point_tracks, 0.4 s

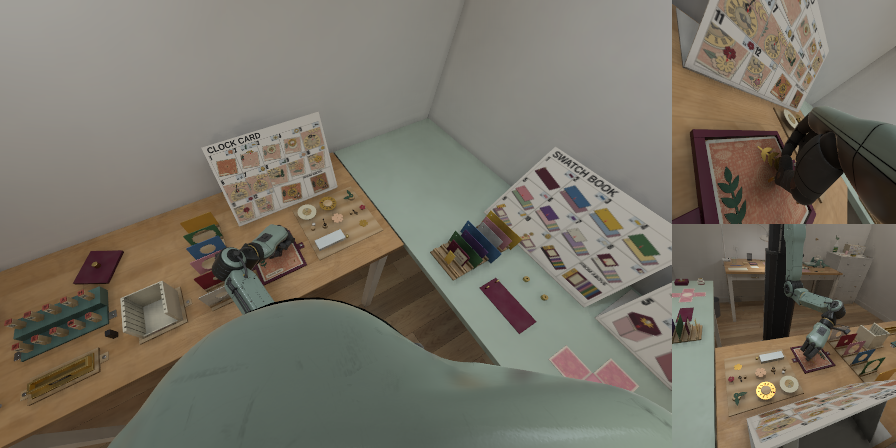R -182 81 928, 30 39 87, 35 -89 28, 0, tips 22 51 127, 25 67 130, 8 53 83, -13 49 73. Base. Camera 832, 0 -56 -83
0: (265.1, 233.8, 0.824)
1: (282.1, 248.6, 0.926)
2: (284.4, 243.4, 0.931)
3: (0.022, 0.051, 0.127)
4: (0.025, 0.067, 0.130)
5: (0.008, 0.053, 0.083)
6: (-0.013, 0.049, 0.073)
base: (0.000, 0.000, 0.000)

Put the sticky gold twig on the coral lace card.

0: (264.4, 233.1, 0.826)
1: (281.4, 247.9, 0.927)
2: (283.8, 242.7, 0.933)
3: (0.022, 0.052, 0.126)
4: (0.025, 0.066, 0.129)
6: (-0.013, 0.050, 0.073)
